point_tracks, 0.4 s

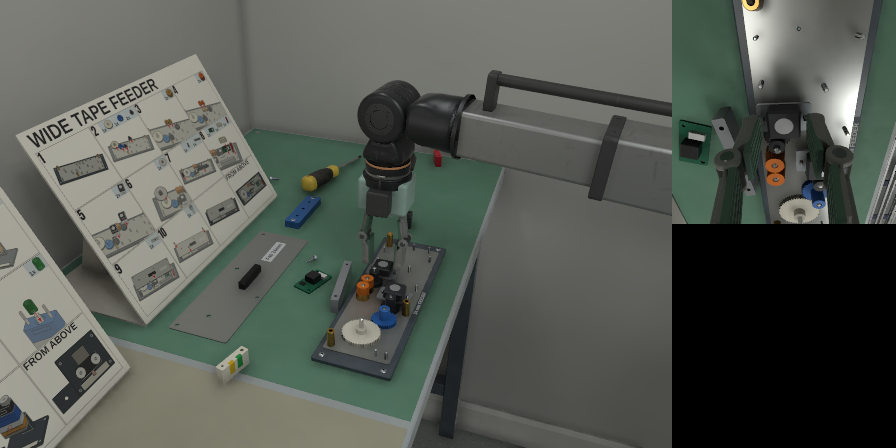R 72 47 944, 0 87 50, 93 18 -31, 36. Base. Camera 561, 0 -87 -50
0: (386.0, 183.0, 0.885)
1: (365.1, 250.7, 0.953)
2: (400.6, 257.9, 0.936)
base: (0.000, 0.000, 0.000)

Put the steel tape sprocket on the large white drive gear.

0: (391.3, 149.9, 0.940)
1: (371.2, 216.1, 1.009)
2: (404.7, 222.3, 0.991)
